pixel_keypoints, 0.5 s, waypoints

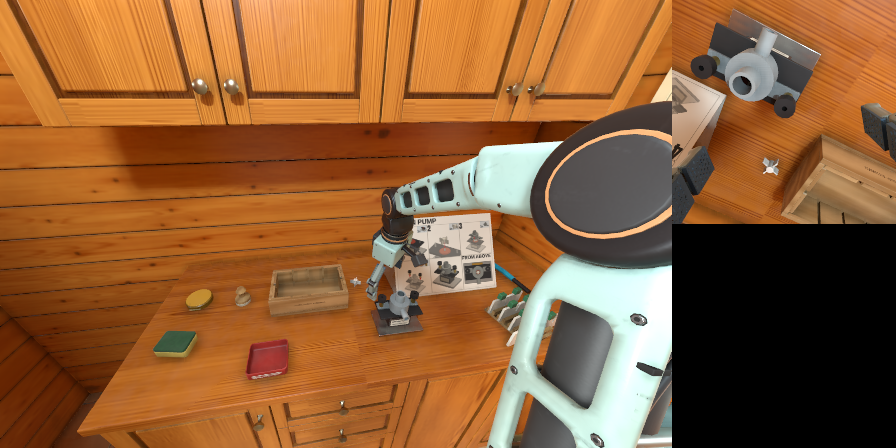R 146 167 663, 2 76 64, -65 50 -57, 132. Base. Camera 662, 0 -88 -48

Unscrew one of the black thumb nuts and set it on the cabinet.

R550546589552583523542604582 B500500500
